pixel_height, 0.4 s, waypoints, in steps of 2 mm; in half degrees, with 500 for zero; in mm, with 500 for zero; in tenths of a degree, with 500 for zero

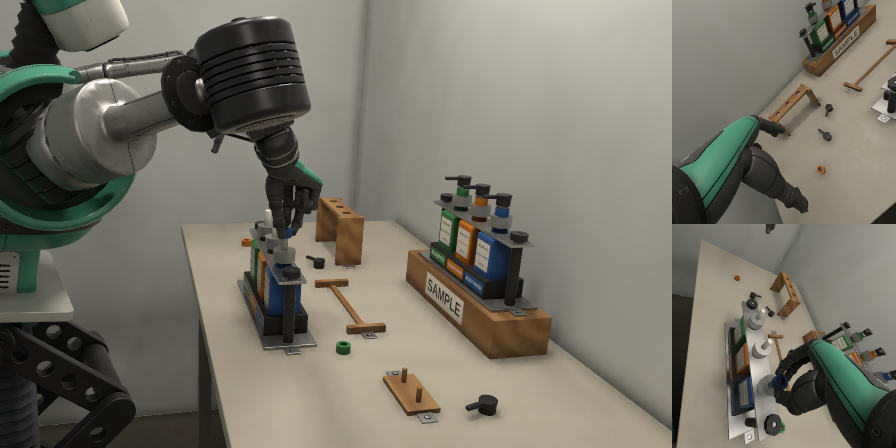R -67 309 1061, 0 100 0, 38 0 92, 15, tips 13 32 124, 24 62 125, 6 62 125, -10 43 56, -22 42 51. L -204 258 1516, 0 100 0, -100 0 -8, 96, tips 15 12 123, 23 -103 125, 6 -106 125, -10 -40 66, -21 -39 60. Base. Camera 1293, 2 27 96, 100 -6 0

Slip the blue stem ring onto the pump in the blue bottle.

R283233487501568501486t506526490i498486495m500488494r500500500l500500500 L240149517t500500500i500497499m500500500r500500499l500499500 B500500500
